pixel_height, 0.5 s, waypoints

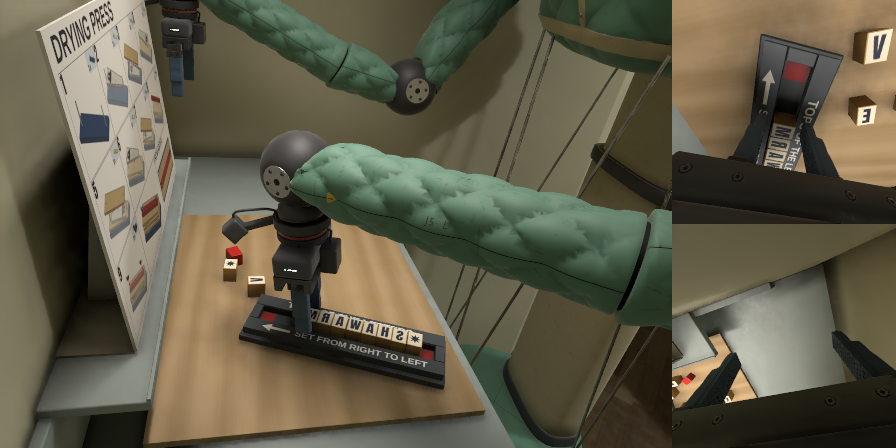R -277 272 959, 0 100 0, -9 0 100, 110. L 11 433 491, 14 99 -3, 21 0 98, 41. Camera 487, 6 51 86, 99 -11 0

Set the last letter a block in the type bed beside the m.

R183080215500500500500 L308276089503516502500
